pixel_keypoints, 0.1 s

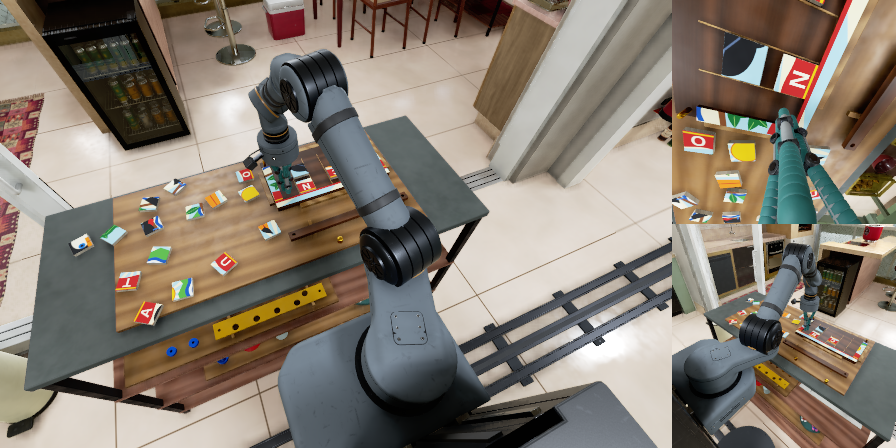R -147 -109 942, 0 56 83, 99 10 -7, 3. Base. Camera 766, 0 -57 -82

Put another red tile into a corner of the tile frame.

R446406512446448511456449511
